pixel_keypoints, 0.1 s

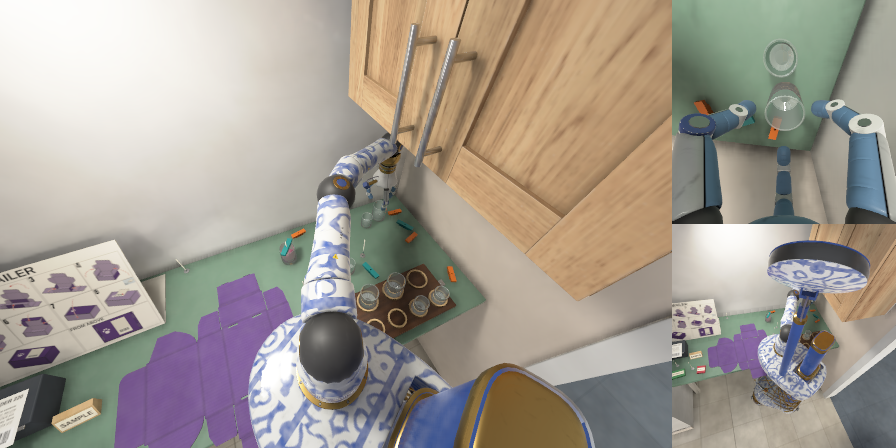R 183 -99 1000, 0 65 76, -5 -76 65, 72, tips 0 -44 147, 38 22 147, -38 22 147. Base. Head -54 50. Camera 1592, 0 -64 -77

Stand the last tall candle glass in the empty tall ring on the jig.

R548427500546475496542449504t500500500i500500500m500500500
